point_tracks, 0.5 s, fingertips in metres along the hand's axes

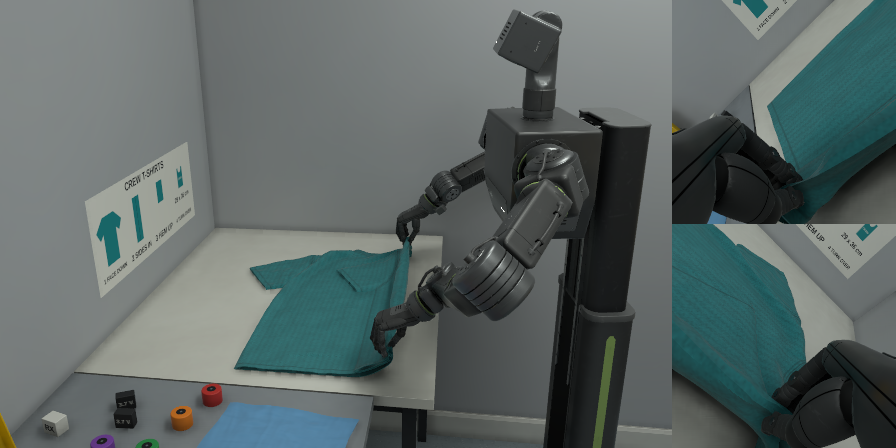R 207 51 1920, -5 93 35, -98 -11 15, 0, tips 14 31 104, 19 44 106, 6 44 107, -11 39 102, -23 40 91. L 103 257 1362, -14 92 37, 97 20 -11, 0, tips 13 -34 104, 19 -46 107, 5 -44 106, -11 -39 102, -24 -40 92. Base. Camera 775, -3 -94 -34
0: (409.2, 201.7, 1.878)
1: (408.8, 240.6, 1.919)
2: (402.0, 239.9, 1.922)
3 thumb: (0.014, 0.031, 0.104)
4 index: (0.019, 0.044, 0.106)
5 middle: (0.006, 0.044, 0.107)
6 ring: (-0.011, 0.039, 0.102)
7 little: (-0.023, 0.040, 0.091)
10: (394.8, 295.9, 1.318)
11: (389.3, 347.4, 1.361)
12: (379.9, 345.4, 1.363)
13 thumb: (0.013, -0.034, 0.104)
14 index: (0.019, -0.046, 0.107)
15 middle: (0.005, -0.044, 0.106)
16 ring: (-0.011, -0.039, 0.102)
17 little: (-0.024, -0.040, 0.092)
base: (0.000, 0.000, 0.000)

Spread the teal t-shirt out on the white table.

0: (420.3, 213.7, 1.883)
1: (420.7, 252.3, 1.924)
2: (413.9, 251.6, 1.928)
3 thumb: (0.017, 0.065, 0.085)
4 index: (0.016, 0.024, 0.096)
5 middle: (0.004, 0.032, 0.100)
6 ring: (-0.011, 0.038, 0.102)
10: (411.6, 312.6, 1.324)
11: (406.6, 363.6, 1.366)
12: (397.0, 361.6, 1.369)
13 thumb: (0.017, -0.064, 0.086)
14 index: (0.015, -0.024, 0.096)
15 middle: (0.004, -0.033, 0.100)
